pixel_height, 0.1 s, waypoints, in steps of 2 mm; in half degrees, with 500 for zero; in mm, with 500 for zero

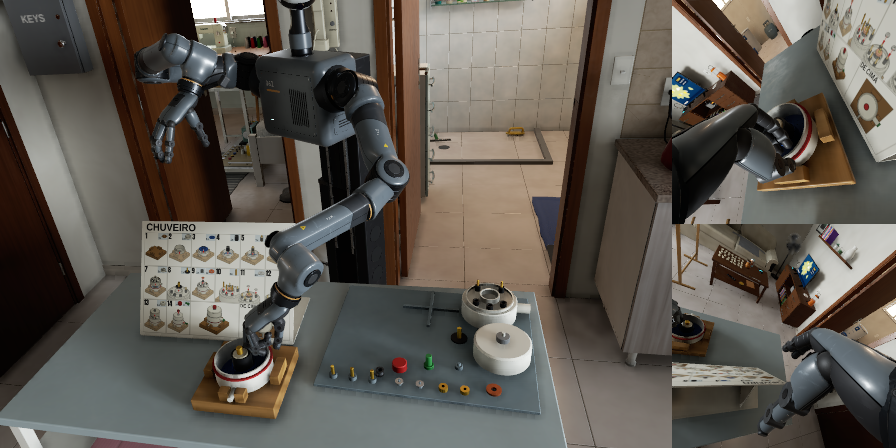R -410 426 1218, 0 100 0, -67 0 -74, 96, tips 17 -13 122, 29 106 123, 6 107 125, -18 107 121. L -216 775 881, 5 100 0, 99 -5 16, 15, tips 16 -31 124, 25 -62 125, 6 -62 125, -13 -40 66. Camera 1717, -4 48 88, 100 8 0

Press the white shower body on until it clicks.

R185148646500500500500 L268342474500500500501t500500499i500500500m500500500r500500500
